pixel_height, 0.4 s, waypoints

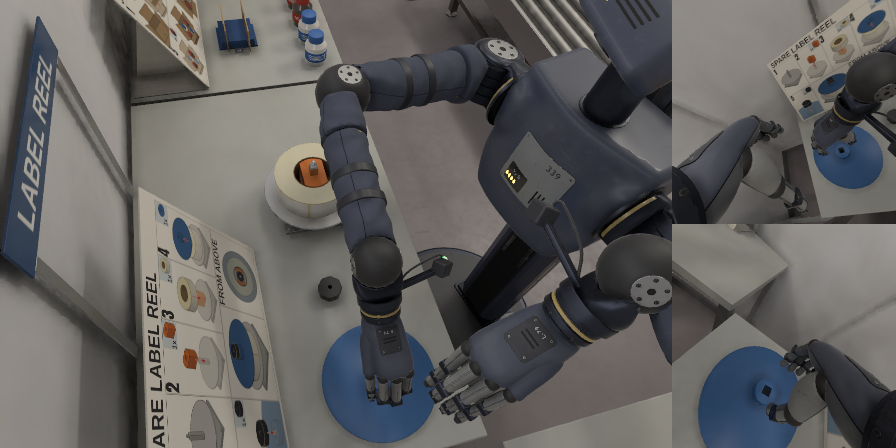R 131 751 187, 0 100 -1, 25 -1 -97, 59, tips 15 9 124, 21 83 126, 4 83 125, -13 84 121, -27 86 110. L 202 549 144, 0 100 0, 89 0 45, 96, tips 15 12 123, 21 -106 124, 4 -106 125, -13 -107 122, -28 -104 102. Base. Camera 833, 5 85 53, 100 -6 0

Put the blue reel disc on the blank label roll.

R383372043501500500499t500502500i500499500m500499500r500499500l500499500 L472363284 B500500500
